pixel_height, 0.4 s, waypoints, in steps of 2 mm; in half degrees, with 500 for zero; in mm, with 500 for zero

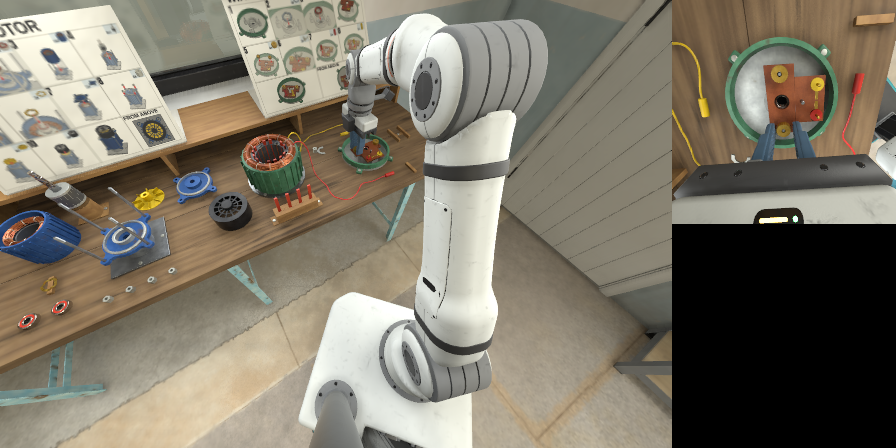R 65 468 586, 1 100 0, 51 -1 -86, 25. Camera 1316, 0 84 54, 100 0 0

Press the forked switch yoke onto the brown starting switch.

R355144427501500500508
